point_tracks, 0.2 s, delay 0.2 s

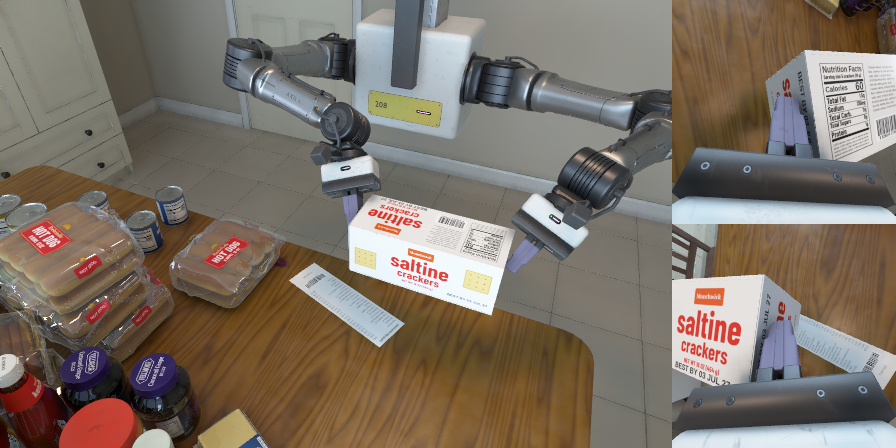R 34 -8 805, 9 98 -18, -94 15 31, 0. L 276 63 708, -64 76 11, -69 -63 34, 0. Base. Camera 723, -1 -79 -62
0: (347.5, 153.4, 0.827)
1: (359.6, 217.4, 0.802)
2: (348.8, 219.1, 0.808)
10: (567.3, 204.1, 0.695)
11: (508.0, 259.2, 0.712)
12: (518.6, 267.8, 0.705)
base: (0.000, 0.000, 0.000)

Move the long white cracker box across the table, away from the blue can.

0: (374.7, 160.3, 0.804)
1: (389.0, 226.1, 0.778)
2: (377.7, 227.9, 0.784)
10: (600.8, 213.7, 0.674)
11: (538.1, 269.3, 0.691)
12: (549.4, 278.5, 0.684)
